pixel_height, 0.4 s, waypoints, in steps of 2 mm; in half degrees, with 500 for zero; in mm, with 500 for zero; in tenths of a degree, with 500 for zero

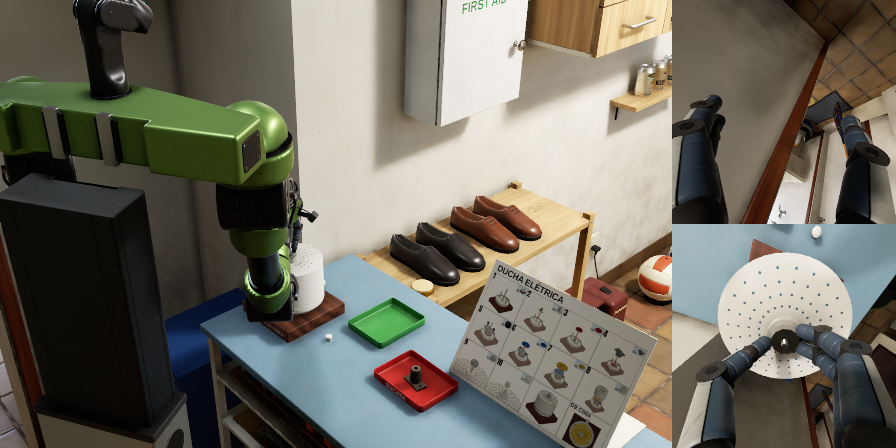R -139 1065 1763, 0 100 0, -39 0 -92, 26, tips 0 -22 145, 12 21 146, -12 20 147. L -855 1017 1924, -21 88 43, -37 33 -87, 126, tips 0 75 145, 12 -74 147, -12 -74 147. Base. Camera 2129, -1 49 87, 100 2 0

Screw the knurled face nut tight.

R290248532501541500482t500513495i500489497m500490497 L035207556500500500500 B500500500
